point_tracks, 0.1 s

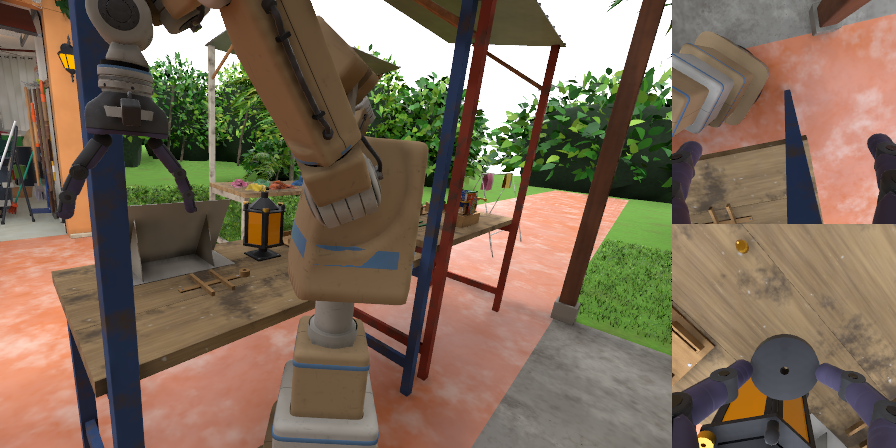R -117 -107 1360, -9 97 25, 3 25 -97, 49, tips 0 -33 146, 0 33 146. L -285 -26 451, -9 97 24, -80 7 -59, 126, tips 0 75 146, 0 -74 147. Base. Camera 515, 9 -97 -24
0: (309.5, 169.7, 1.331)
1: (308.0, 196.6, 1.394)
2: (307.2, 199.4, 1.327)
3: (0.000, -0.033, 0.146)
4: (0.000, 0.033, 0.146)
10: (127.8, 115.8, 0.422)
11: (66.0, 206.9, 0.408)
12: (188.9, 202.9, 0.494)
13: (0.000, 0.075, 0.146)
14: (0.000, -0.074, 0.147)
base: (0.000, 0.000, 0.000)

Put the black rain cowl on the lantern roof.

0: (296.4, 161.1, 1.328)
1: (294.5, 188.8, 1.382)
2: (294.9, 190.6, 1.330)
3: (0.000, -0.023, 0.144)
4: (0.000, 0.018, 0.143)
10: (127.2, 116.0, 0.422)
11: (65.7, 207.3, 0.408)
12: (188.6, 203.0, 0.494)
